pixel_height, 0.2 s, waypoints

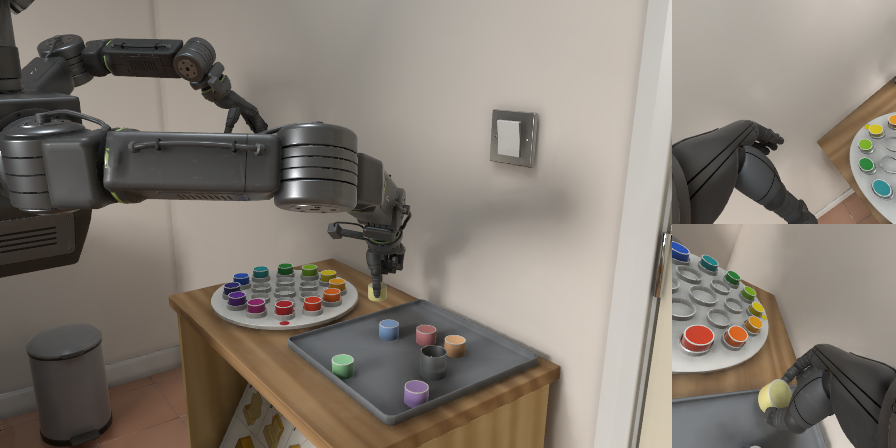R 73 404 1019, 0 100 0, 16 0 99, 18, tips 13 18 104, 13 59 105, 5 37 53, -8 35 48, -18 34 43. L -200 177 1299, 0 100 0, -82 0 -58, 81, tips 13 10 103, 18 -89 104, 3 -90 105, -11 -90 102, -24 -88 86. Base. Camera 481, 0 27 96, 100 1 0

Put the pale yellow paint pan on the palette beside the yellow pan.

R349274077500487500485t501512498i501489497m500501499r500501499l500501500 L244142304500500500500 B500500500
